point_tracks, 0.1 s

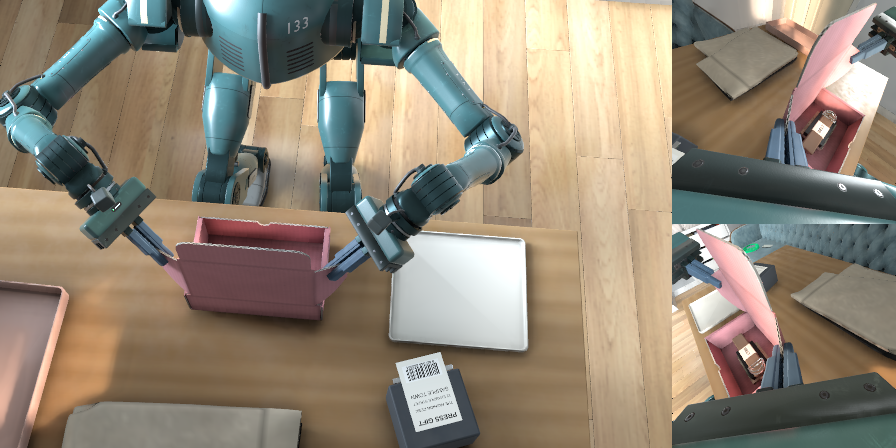R -273 50 1241, 66 70 29, -59 71 -38, 3. L -3 73 1234, -73 60 34, -46 -79 40, 3. Base. Camera 1315, 1 -45 -90
0: (105.3, 201.1, 1.206)
1: (166.5, 249.6, 1.245)
2: (156.8, 260.0, 1.236)
10: (390.8, 223.9, 1.194)
11: (329.9, 263.7, 1.238)
12: (336.6, 275.5, 1.229)
base: (0.000, 0.000, 0.000)

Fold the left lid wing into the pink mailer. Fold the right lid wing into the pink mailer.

0: (117.6, 191.3, 1.213)
1: (171.8, 246.9, 1.247)
2: (159.8, 256.6, 1.239)
10: (381.4, 212.6, 1.202)
11: (325.5, 260.4, 1.242)
12: (334.8, 271.9, 1.233)
